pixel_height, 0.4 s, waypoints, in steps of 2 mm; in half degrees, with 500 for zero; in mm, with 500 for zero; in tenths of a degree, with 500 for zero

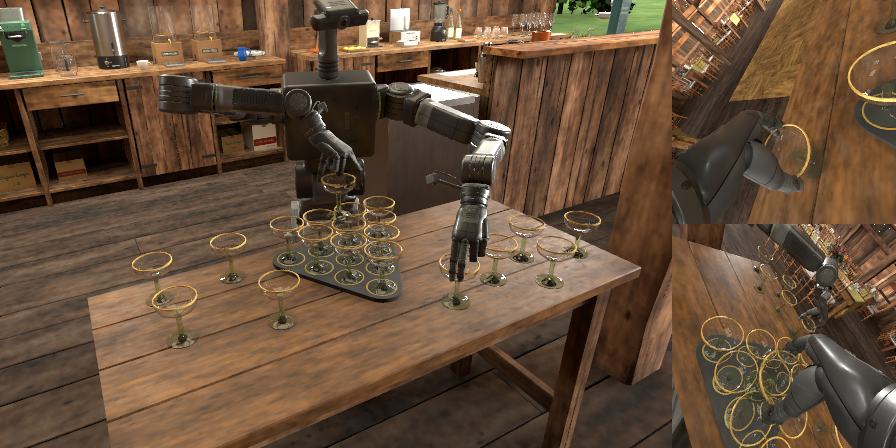R -2 461 1224, 0 100 -1, 90 0 -43, 96, tips 14 -9 124, 25 104 125, 6 103 125, -10 41 58, -22 41 52. L 272 580 980, 0 100 0, 33 0 94, 82, tips 15 -2 126, 24 -102 126, 6 -96 126, -10 -40 63, -21 -39 57. Base. Camera 1423, -1 43 90, 100 2 0

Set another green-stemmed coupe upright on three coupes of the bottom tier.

R337170495t500497499i500501500m500503500r500500505l501499507 L459259427500501500484t503459495i498523503m500522497r500500496l500499497 B500500500
